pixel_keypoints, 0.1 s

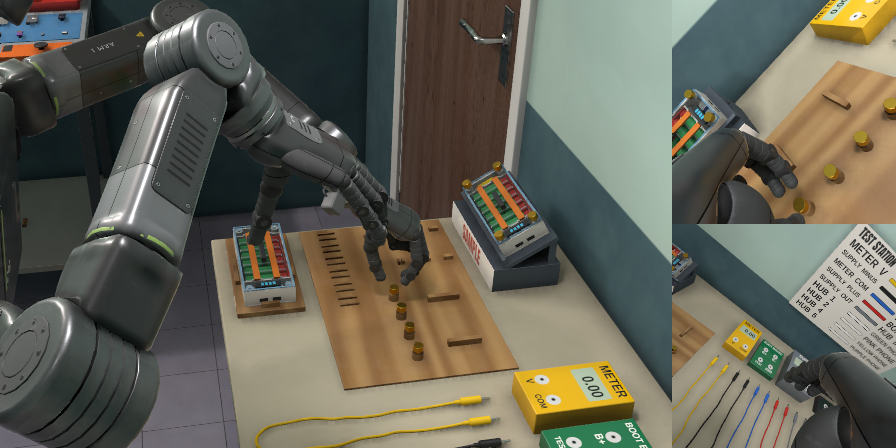R -22 5 951, 0 85 52, 98 -10 16, 96, tips 15 -12 123, 21 106 124, 4 106 125, -13 107 122, -28 104 102. L 87 76 1433, 0 85 52, -100 -4 6, 22, tips 15 -29 125, 24 -65 125, 6 -65 125, -10 -40 66, -21 -39 60. Base. Camera 856, 0 -85 -52

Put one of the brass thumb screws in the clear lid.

R476345500 L559478503540579503570580503i500500500m500500500r500500500l500500500 B500500500
